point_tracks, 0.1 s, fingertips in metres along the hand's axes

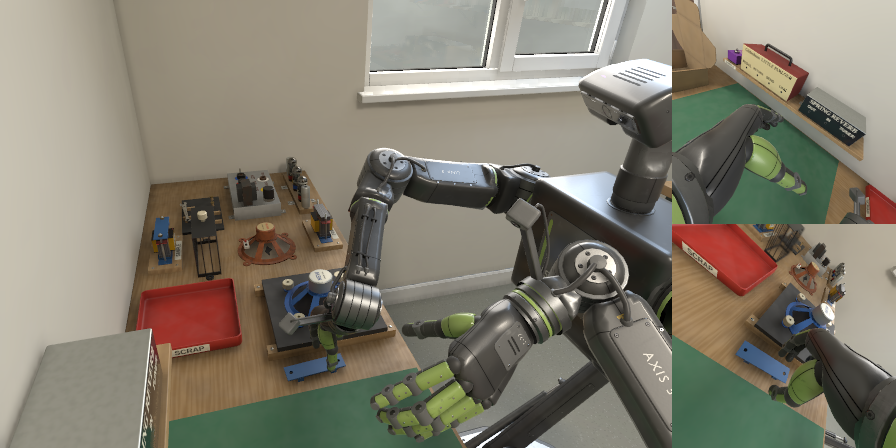R -20 246 854, -1 87 49, -33 -46 82, 48, tips 15 16 124, 24 78 125, 6 78 125, -10 41 66, -21 39 59. L 70 155 495, -78 32 53, 36 -46 81, 96, tips 15 12 123, 21 -106 124, 4 -106 125, -13 -107 122, -28 -104 102. Base. Camera 698, 2 -87 -49
0: (324.5, 302.3, 0.796)
1: (330.2, 364.5, 0.826)
2: (319.1, 339.7, 0.882)
3 thumb: (0.015, 0.016, 0.124)
4 index: (0.024, 0.078, 0.125)
5 middle: (0.006, 0.078, 0.125)
6 ring: (-0.010, 0.041, 0.066)
7 little: (-0.021, 0.039, 0.059)
10: (504.8, 343.6, 0.431)
11: (410.0, 329.1, 0.542)
12: (383.5, 404.2, 0.448)
13 thumb: (0.015, 0.012, 0.123)
14 index: (0.021, -0.106, 0.124)
15 middle: (0.004, -0.106, 0.125)
16 ring: (-0.013, -0.107, 0.122)
17 little: (-0.028, -0.104, 0.102)
base: (0.000, 0.000, 0.000)

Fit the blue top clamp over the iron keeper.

0: (321.6, 304.0, 0.804)
1: (327.4, 365.6, 0.834)
2: (316.6, 340.9, 0.890)
4 index: (0.024, 0.079, 0.125)
6 ring: (-0.010, 0.041, 0.065)
7 little: (-0.021, 0.040, 0.059)
10: (504.6, 343.6, 0.431)
11: (409.9, 329.1, 0.542)
12: (383.4, 404.2, 0.448)
